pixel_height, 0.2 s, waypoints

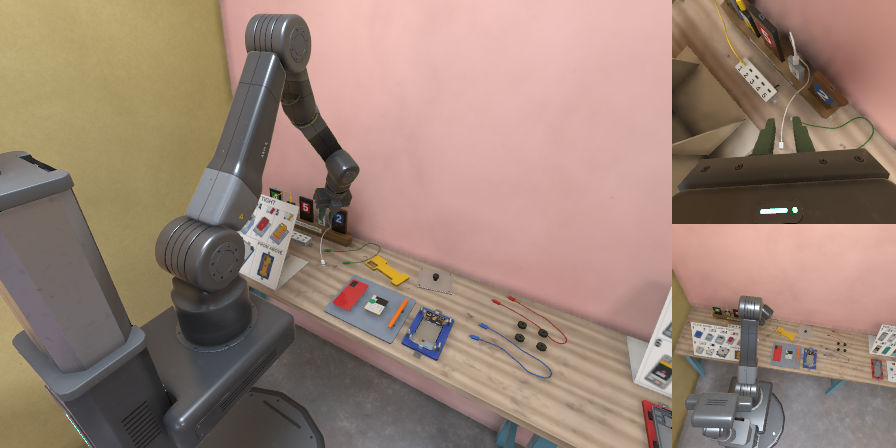R -24 561 967, -23 91 35, 93 10 34, 24. Base. Camera 711, 1 52 85, 100 -2 0

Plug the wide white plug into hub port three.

R325220138482500495500 B500500500
